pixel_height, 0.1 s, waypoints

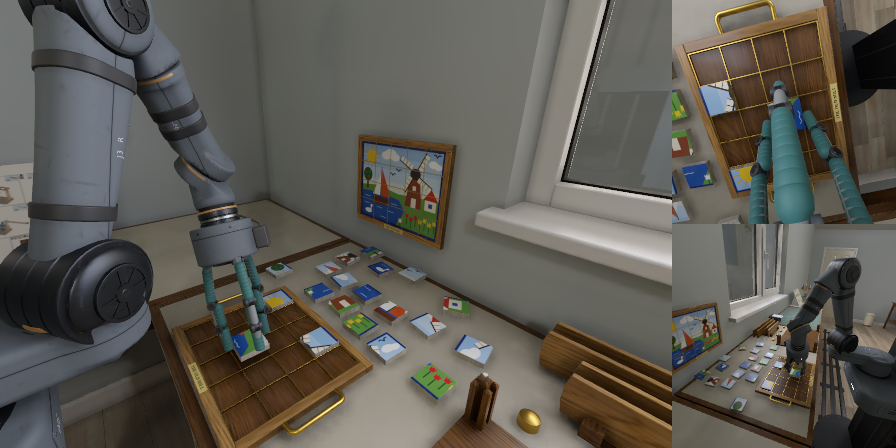R -149 375 430, 22 93 -29, -40 -19 -90, 61. Base. Camera 431, 0 37 93, 100 1 0

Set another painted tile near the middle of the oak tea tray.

R250341041499499500496 B500500500
